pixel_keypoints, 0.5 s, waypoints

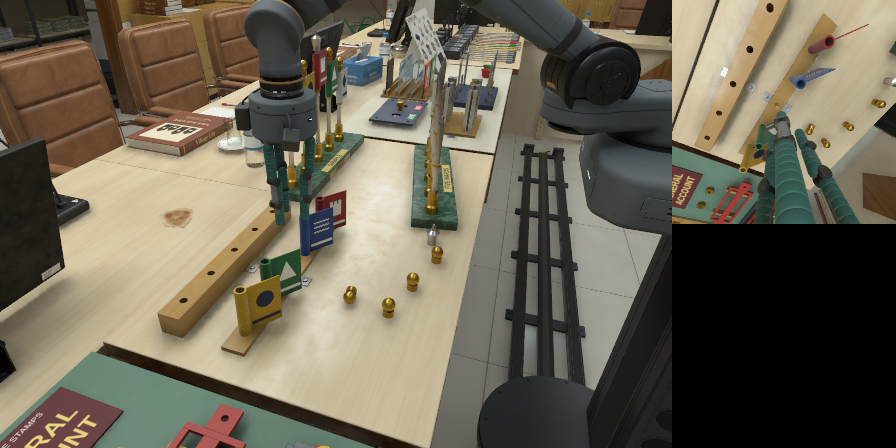R -78 -23 791, 0 85 52, 58 -43 69, 35. Base. Camera 535, 0 -86 -52

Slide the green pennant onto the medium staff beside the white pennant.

R421436432413549434440526438
